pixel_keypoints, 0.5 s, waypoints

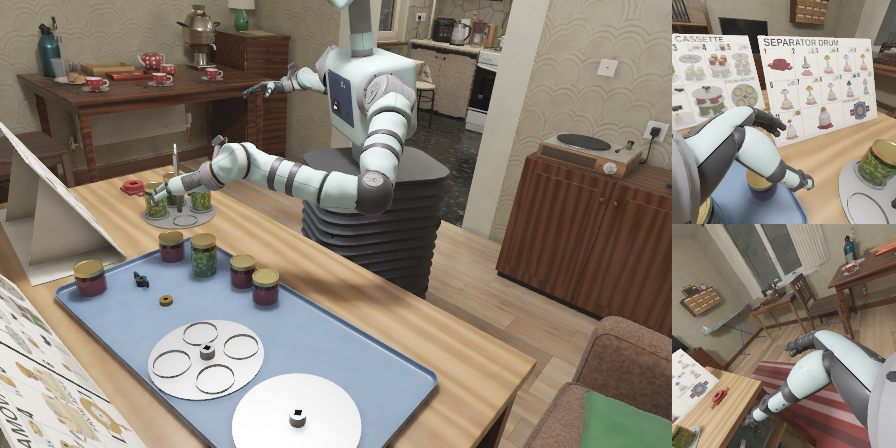R -292 -469 1709, -48 61 -63, -86 -19 47, 81, tips 13 -10 103, 18 89 104, 3 90 105. L -375 -63 1079, -52 34 79, 76 -23 60, 70, tips 13 3 104, 18 -81 105, 3 -80 105. Base. Camera 607, 8 -89 -45

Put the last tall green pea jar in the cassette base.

R438286500430308500409306500 L410465444391492436363520405t500501500i500499500m500499500 B500500500
